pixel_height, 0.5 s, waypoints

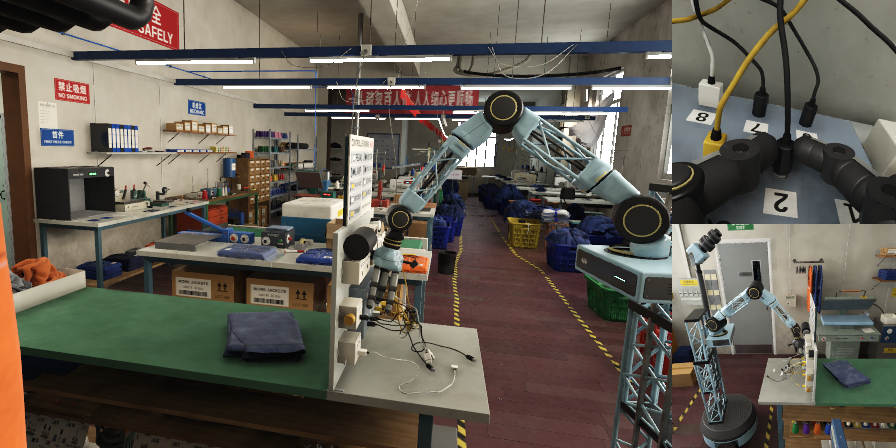R 157 488 1564, -20 98 0, -4 -1 -100, 9, tips 0 -16 175, 30 94 177, 0 16 177, -30 97 176. Base. Camera 702, 0 15 99, 100 -3 0

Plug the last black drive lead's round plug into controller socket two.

R375296213500499501491t500514494i500500500m500476488r500500500 B500500500
